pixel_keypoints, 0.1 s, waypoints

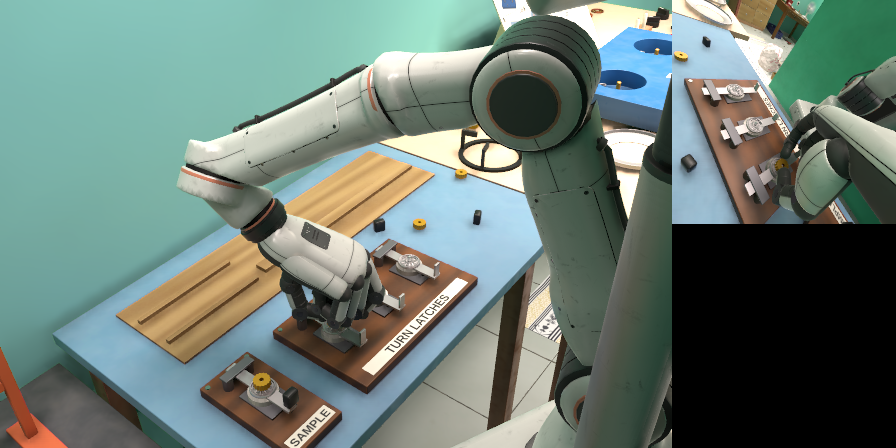R -2 141 1006, 5 82 56, 99 4 -15, 5, tips 21 48 155, 28 85 157, 9 64 89, -14 61 79, -31 59 73. Base. Camera 736, -4 -82 -57

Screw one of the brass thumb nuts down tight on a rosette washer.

R495547501491643501504645501t510523488i501479488m500500500r500500500l501500501 B500500500
